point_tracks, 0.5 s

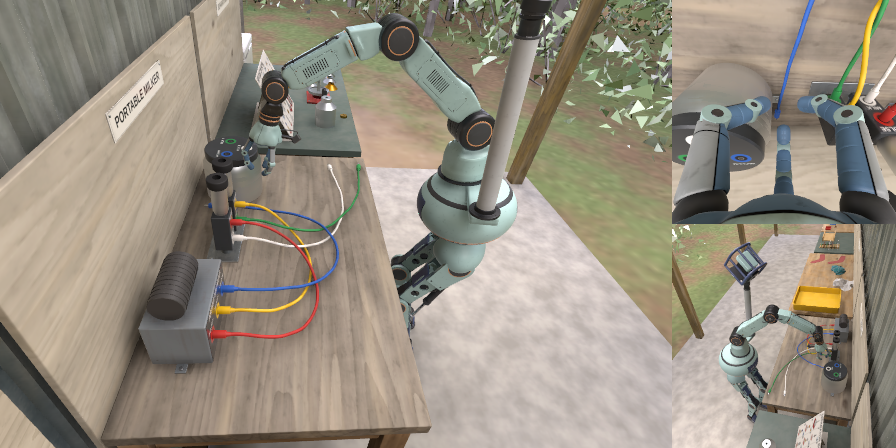R -234 -176 1175, -27 78 56, -37 45 -81, 36, tips 0 -26 146, 23 13 147, -23 13 146. Base. Camera 1607, 8 -78 -63
0: (266.0, 130.4, 1.108)
1: (264.3, 163.1, 1.198)
2: (254.7, 169.1, 1.153)
3: (0.000, -0.026, 0.146)
4: (0.023, 0.013, 0.147)
5: (-0.023, 0.013, 0.146)
base: (0.000, 0.000, 0.000)

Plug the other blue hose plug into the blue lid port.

0: (275.9, 163.3, 1.146)
1: (273.1, 190.9, 1.240)
2: (268.6, 200.2, 1.196)
